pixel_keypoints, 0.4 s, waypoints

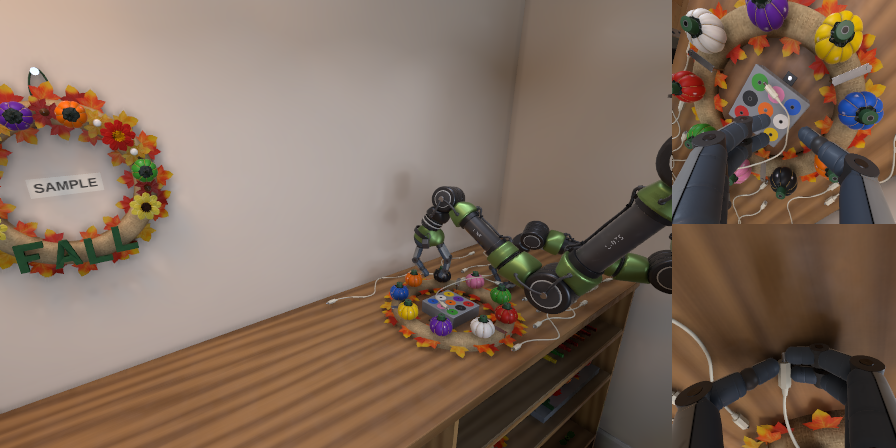R 599 225 1280, -14 94 30, 30 33 -90, 7, tips 0 -13 128, 12 10 128, -12 13 131. L 304 148 1088, 18 96 20, -87 7 48, 30, tips 0 24 145, 12 -23 147, -12 -23 146. Base. Camera 630, -3 -95 -31

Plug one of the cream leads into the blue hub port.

R670547500656587506665597493t500490502i500512503m500506500 L591514500589569498602569502t500500500i500500500m500500500 B500500500
